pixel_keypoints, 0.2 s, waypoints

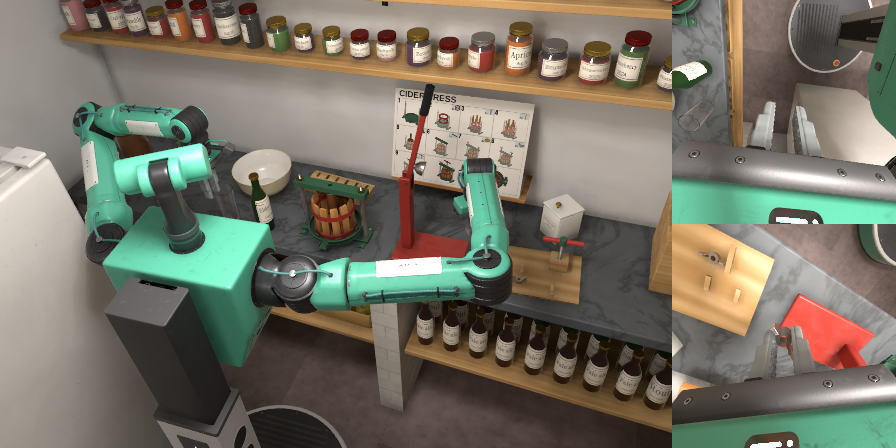R 386 13 1636, 10 70 71, -95 27 -13, 17. L -331 -89 1552, 12 74 66, -45 64 -63, 21. Base. Camera 1341, -11 -73 -67

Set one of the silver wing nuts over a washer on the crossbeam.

R621453479622500480616504479 L363394500372456500380442500 B499501500
